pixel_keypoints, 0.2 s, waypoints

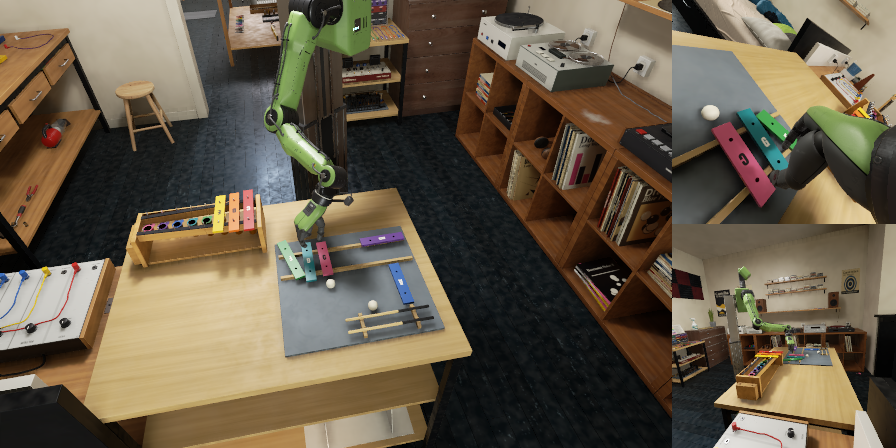R -76 53 1286, 5 70 71, -82 44 -37, 23, tips 15 20 125, 15 73 125, 6 44 75, -10 41 66. Base. Camera 981, -3 -74 -68

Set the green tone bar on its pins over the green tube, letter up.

R459490493468529490458534493t500500500i500499500m500500500r500500500
